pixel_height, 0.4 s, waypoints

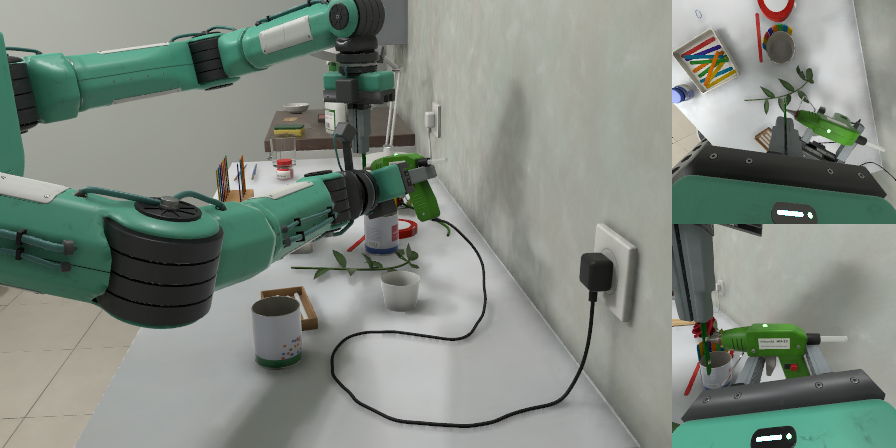R 116 256 1041, 69 3 72, 68 -37 -64, 55. L 33 212 1095, 1 100 0, 83 -1 -56, 1. Base. Camera 438, -1 30 95, 100 4 0

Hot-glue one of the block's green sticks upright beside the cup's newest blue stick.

R413176181500500500499 L350145221500499500499 B500500500
